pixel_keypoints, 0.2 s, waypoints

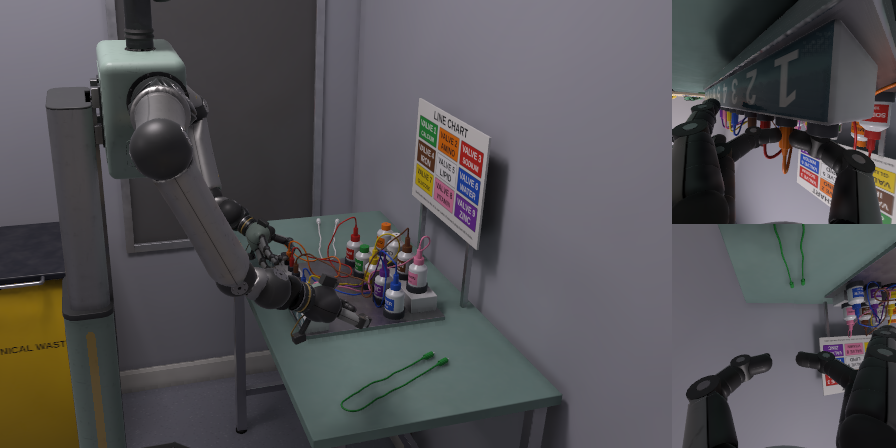R 49 186 1541, 74 28 62, -53 -34 78, 24, tips 0 -22 129, 23 99 132, 0 20 131, -23 102 129. L -135 96 2139, 77 55 -31, 55 -33 77, 6, tips 0 14 129, 23 -78 145, 0 -9 132, -23 -78 145. Base. Camera 993, 3 -92 -39

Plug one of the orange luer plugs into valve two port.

R479614500528638502518627499t500500500i500504496m500500500r500499500 L422513500454547498451550501t500501500i500500500m500501500r500500500 B500500500
